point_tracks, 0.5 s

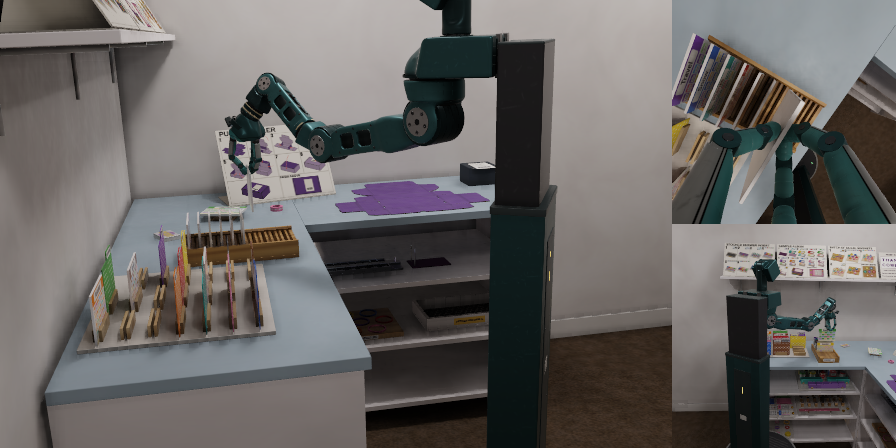R -244 -154 2020, 0 91 41, 98 -8 17, 0, tips 0 -12 152, 5 3 151, -6 3 149. Base. Camera 603, -4 -97 -26
0: (246.0, 127.4, 1.971)
1: (244.9, 168.7, 2.019)
2: (252.0, 168.2, 2.022)
3: (0.000, -0.012, 0.152)
4: (0.005, 0.003, 0.151)
5: (-0.006, 0.003, 0.149)
base: (0.000, 0.000, 0.000)

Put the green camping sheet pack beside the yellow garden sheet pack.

0: (248.7, 158.2, 1.995)
1: (242.7, 198.7, 2.040)
2: (258.8, 197.6, 2.048)
3: (0.000, 0.014, 0.135)
4: (-0.024, -0.014, 0.124)
5: (0.021, -0.012, 0.126)
